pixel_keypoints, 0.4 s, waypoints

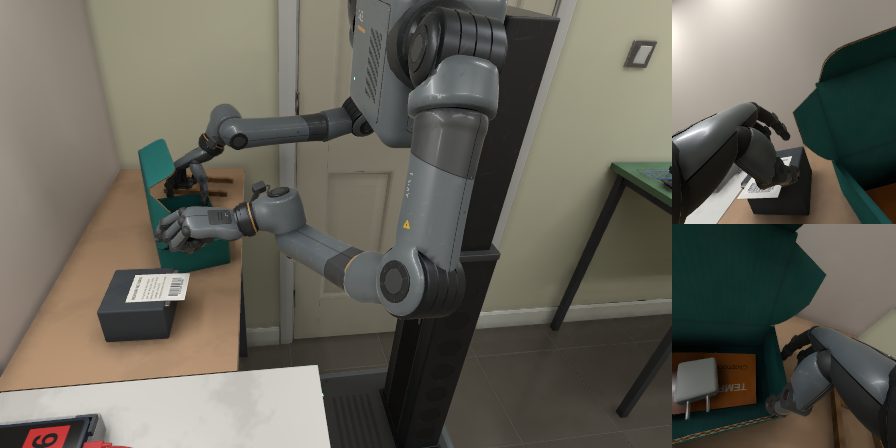R -380 -69 1124, -4 96 28, -99 -7 10, 39, tips 17 9 124, 27 84 125, 6 44 75, -13 40 67. L -308 39 837, -71 57 42, 65 28 71, 25, tips 17 -18 123, 26 -75 124, 6 -44 75, -13 -40 67. Base. Camera 626, 6 -84 -53

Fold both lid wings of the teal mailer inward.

R350389500t500500500i500500500m500500500r500500500 L390475546353538509333520505t501500500i500500500m500500499r500500500 B500500500
